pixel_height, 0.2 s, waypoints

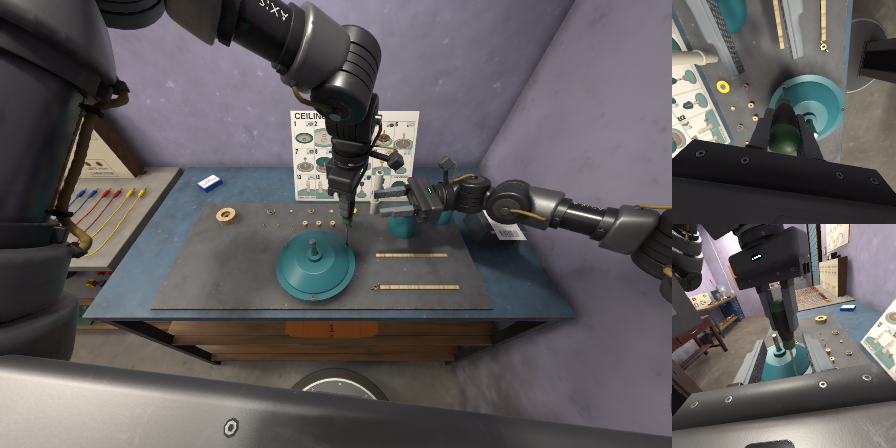R 107 369 374, -99 6 -9, -9 0 100, 50. L 27 372 367, 0 100 0, -39 0 -92, 29. Base. Head 6 50. Camera 586, 0 77 64, 100 0 0

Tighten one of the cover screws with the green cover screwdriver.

R381202218500500500500 L347206211500562500471 B500500500 E497500
